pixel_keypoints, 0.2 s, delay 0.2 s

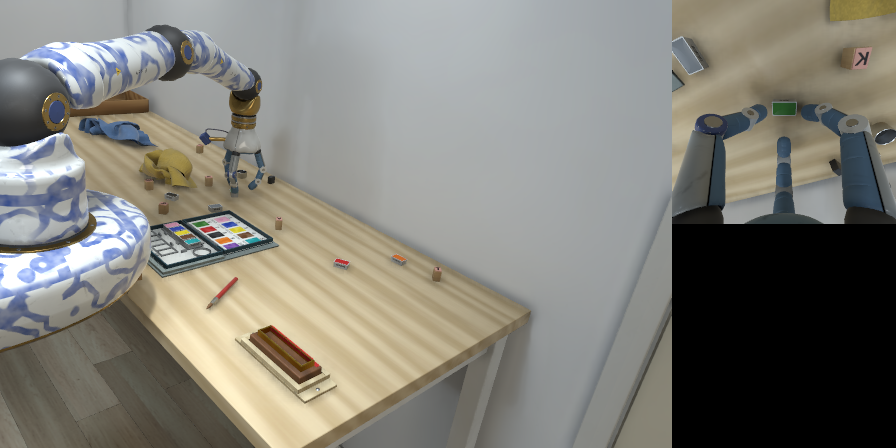R -244 -101 1379, -13 91 39, 21 -36 91, 44, tips 0 -30 147, 27 16 147, -25 15 147. Base. Camera 517, 12 -91 -40

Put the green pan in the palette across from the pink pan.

R406378504399451508407442501t500506500i495497500m504498500 B500500500
